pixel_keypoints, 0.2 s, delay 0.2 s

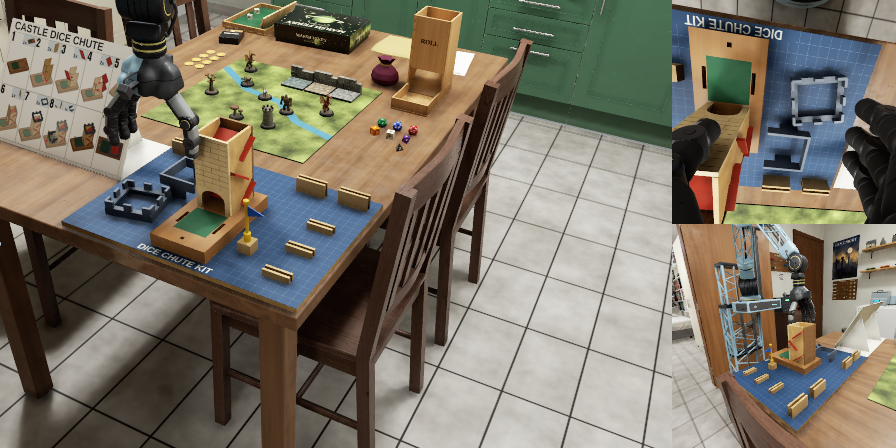R -351 -167 1358, -8 81 58, -93 -27 25, 127, tips 0 -76 176, 30 77 179, 0 74 178, -30 77 178. Base. Camera 855, 5 -82 -57

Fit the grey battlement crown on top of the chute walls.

R298324546337416546270393541t500500501i500498500m500501500r500497500 B500500500
